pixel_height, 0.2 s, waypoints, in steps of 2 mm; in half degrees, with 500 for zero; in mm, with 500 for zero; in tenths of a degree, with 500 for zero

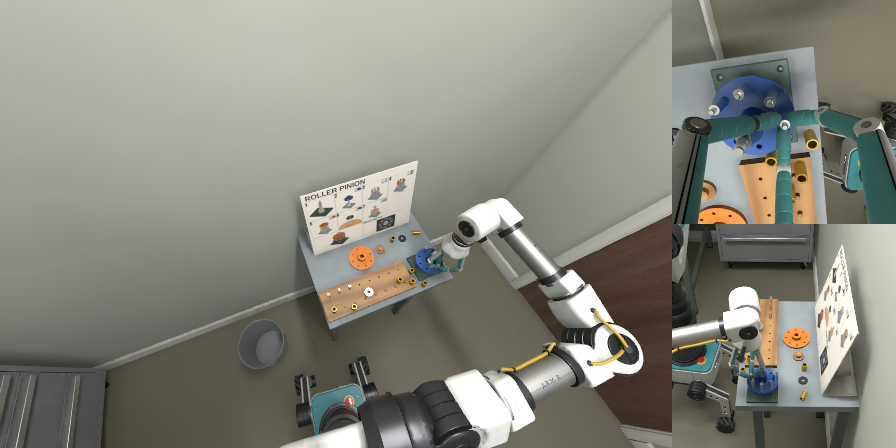R 357 848 338, 0 100 0, -29 0 -96, 6, tips 0 -9 199, 10 5 199, -7 4 199. Base. Camera 1724, 0 86 52, 100 1 0

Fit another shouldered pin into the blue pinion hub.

R437264438500500500494t500501499i497498499m502499500
